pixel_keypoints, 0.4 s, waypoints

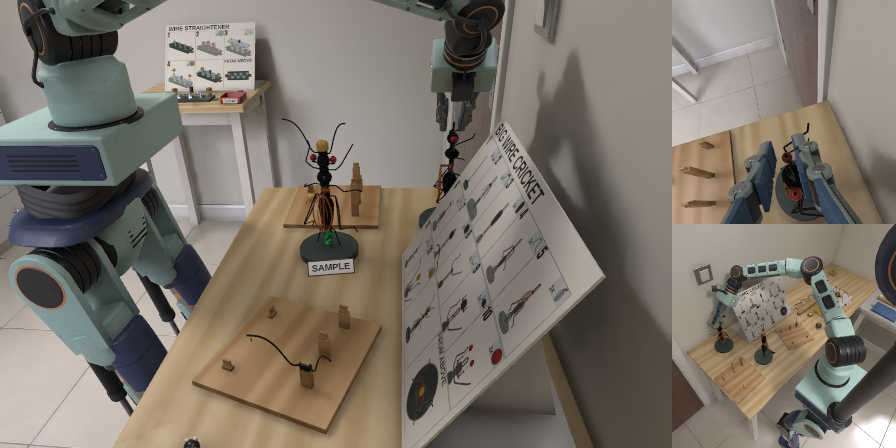R 219 -194 877, 13 35 93, 99 3 -16, 22. Base. Camera 489, -5 -87 -49

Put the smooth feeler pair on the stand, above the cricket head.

R624259446 B500500500
